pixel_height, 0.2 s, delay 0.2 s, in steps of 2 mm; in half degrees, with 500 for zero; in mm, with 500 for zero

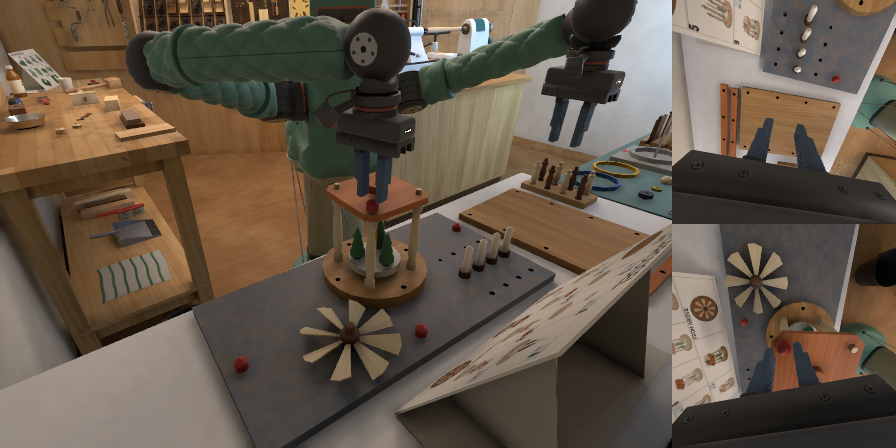R 53 250 535, 0 100 0, -75 0 66, 26. L 432 217 690, 0 100 0, -55 0 83, 31. Camera 1287, -1 50 87, 100 2 0

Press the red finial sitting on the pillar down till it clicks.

R371190518500500500483 L564137535
